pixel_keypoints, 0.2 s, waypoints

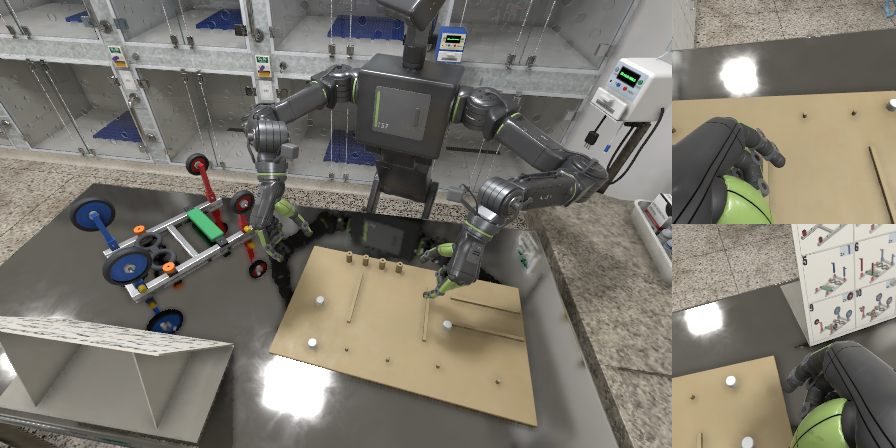R -93 42 724, 53 75 40, -70 65 -30, 44, tips 16 5 126, 15 85 125, 6 44 74, -10 40 66, -21 39 59. L 198 115 746, -53 42 74, 4 -86 51, 44, tips 15 -6 124, 15 -87 125, 6 -43 74, -10 -40 66, -21 -39 60. Base. Camera 725, 1 -73 -69

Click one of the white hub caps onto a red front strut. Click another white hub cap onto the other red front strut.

R438484506474536524454560523t500502498i500495500m500500500r500500500l500500500 L639526533600548531604582532t500495500i500506500m500500500r500500500l500500500 B500500500
